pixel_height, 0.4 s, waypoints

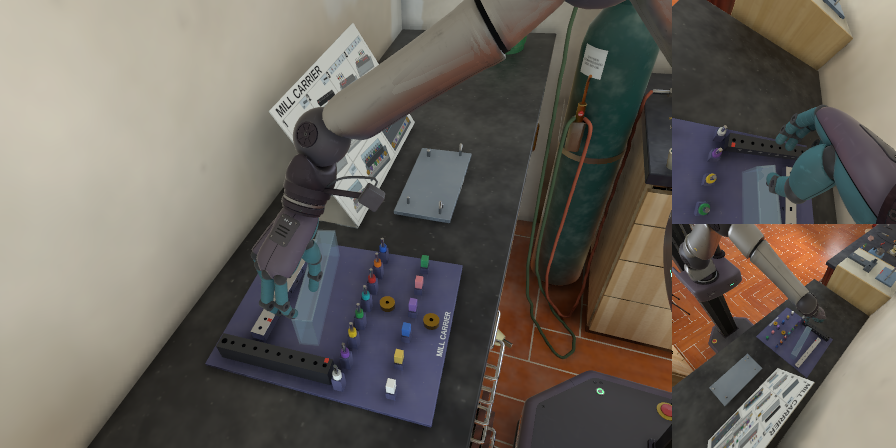R -122 531 424, 1 100 0, -66 1 -75, 37, tips 15 20 124, 24 73 125, 6 73 125, -10 40 67, -21 39 60. Base. Camera 673, -9 68 73, 99 13 0

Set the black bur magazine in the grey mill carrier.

R267343066500456501500t500500500i500500500m500500500r500500500l500500500 B500500500
